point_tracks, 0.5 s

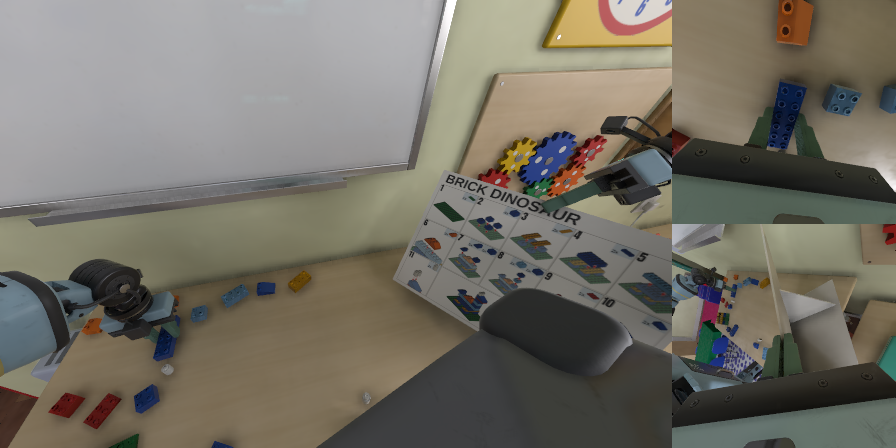R 400 -35 417, -72 46 52, 56 -6 83, 3. L -403 260 530, 1 76 65, 95 -21 24, 30. Base. Camera 564, 0 -76 -65
0: (642.4, 166.6, 0.355)
1: (551.3, 204.3, 0.407)
2: (548.4, 204.5, 0.426)
10: (134.7, 306.7, 0.452)
11: (176.5, 329.7, 0.536)
12: (152.4, 336.7, 0.524)
base: (0.000, 0.000, 0.000)

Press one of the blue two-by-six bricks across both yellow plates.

0: (643.0, 166.4, 0.354)
1: (551.7, 204.2, 0.408)
2: (549.1, 204.4, 0.425)
10: (100.2, 305.5, 0.412)
11: (143.2, 332.2, 0.493)
12: (132.1, 336.8, 0.486)
